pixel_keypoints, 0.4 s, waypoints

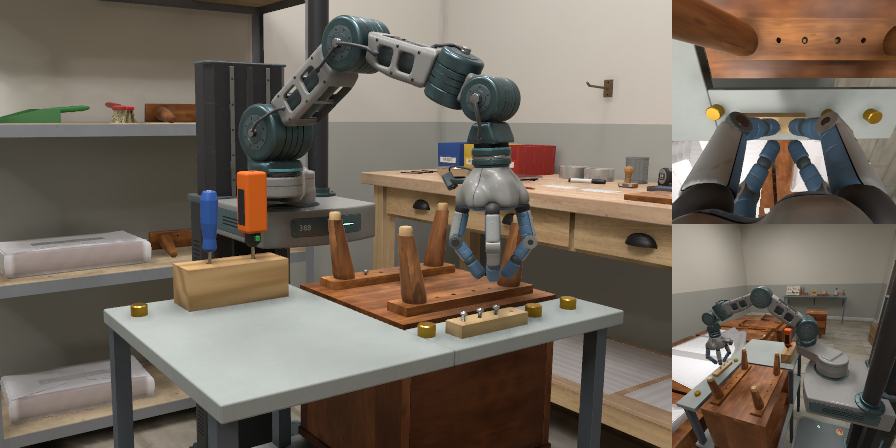R 246 69 1107, 4 99 12, 98 -2 -21, 24, tips 0 -22 157, 22 0 157, 0 21 157, -21 0 157. Base. Camera 321, 0 -99 -15

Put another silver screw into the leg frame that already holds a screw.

R662473482644587486673589486t500500500i501500500m500500500r499500500 B500500500
